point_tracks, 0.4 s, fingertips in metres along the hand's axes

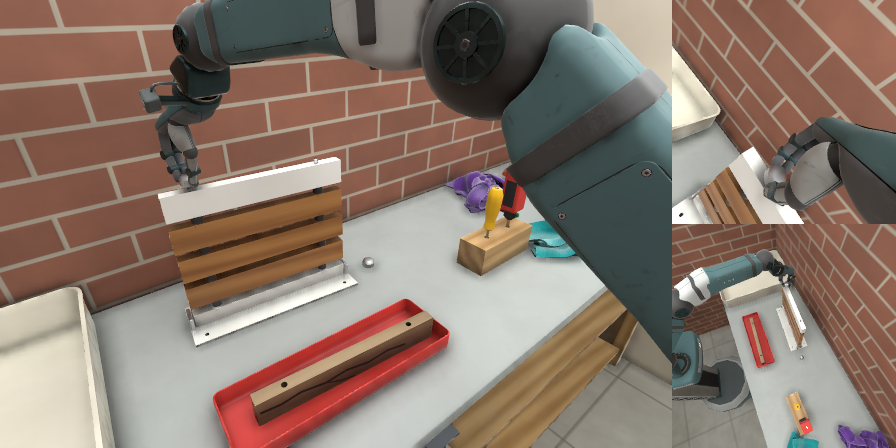R -250 -82 611, 0 87 50, -73 -34 59, 21, tips 15 27 125, 23 62 126, 7 62 126. Base. Camera 527, -3 -88 -48
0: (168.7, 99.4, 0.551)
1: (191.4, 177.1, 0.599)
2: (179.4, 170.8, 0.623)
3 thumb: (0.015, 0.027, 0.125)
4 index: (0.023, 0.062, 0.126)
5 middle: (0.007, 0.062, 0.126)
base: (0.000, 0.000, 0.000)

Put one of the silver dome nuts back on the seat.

0: (169.5, 101.5, 0.552)
1: (189.9, 177.7, 0.604)
2: (182.2, 173.7, 0.619)
3 thumb: (0.015, 0.038, 0.122)
4 index: (0.022, 0.057, 0.124)
5 middle: (0.006, 0.056, 0.123)
